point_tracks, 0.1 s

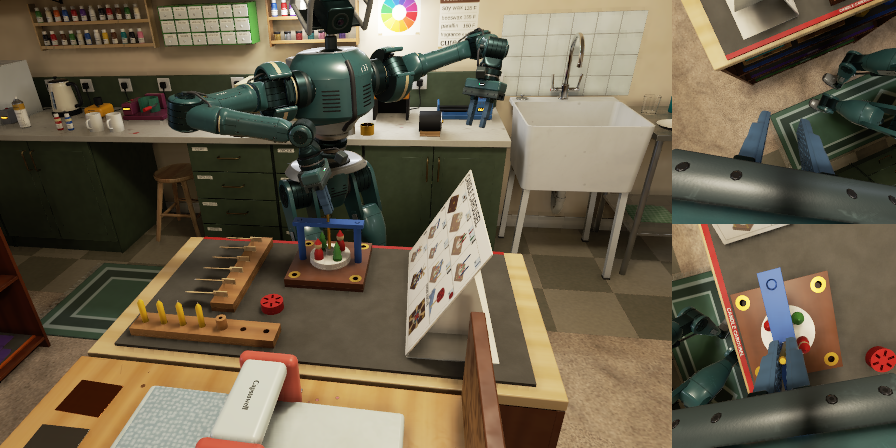R -21 -41 1239, 29 87 40, -18 46 -87, 7. L 414 -300 1395, -18 95 25, -70 -30 64, 32. Base. Camera 734, -5 -88 -47
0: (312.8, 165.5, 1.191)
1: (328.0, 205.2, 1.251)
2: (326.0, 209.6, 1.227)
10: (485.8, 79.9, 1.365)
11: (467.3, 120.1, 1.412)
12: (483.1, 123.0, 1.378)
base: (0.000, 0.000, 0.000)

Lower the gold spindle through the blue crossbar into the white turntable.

0: (313.0, 169.2, 1.196)
1: (328.0, 209.2, 1.252)
2: (326.5, 212.5, 1.235)
